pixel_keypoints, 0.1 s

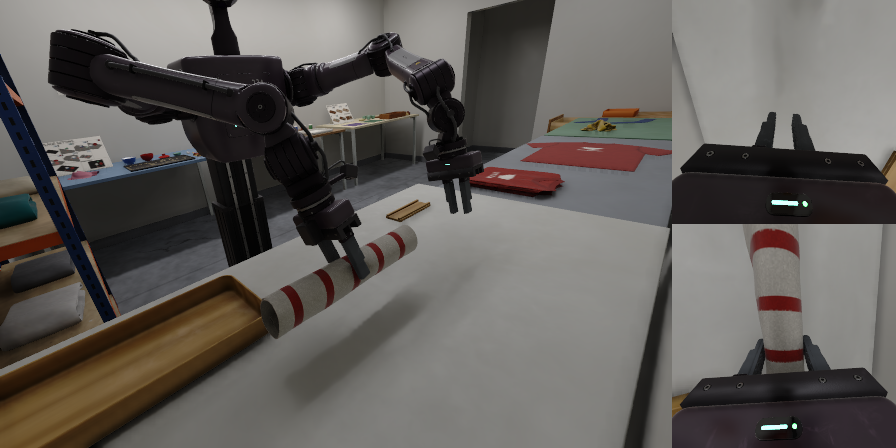R 25 77 521, 45 85 27, 60 -6 -80, 50. L 288 -38 703, 25 94 22, -61 -2 79, 23. Base. Camera 1273, -8 -91 -40

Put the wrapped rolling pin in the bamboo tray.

R449481472474572470494577485 L614398502613475503630474503 B500500500
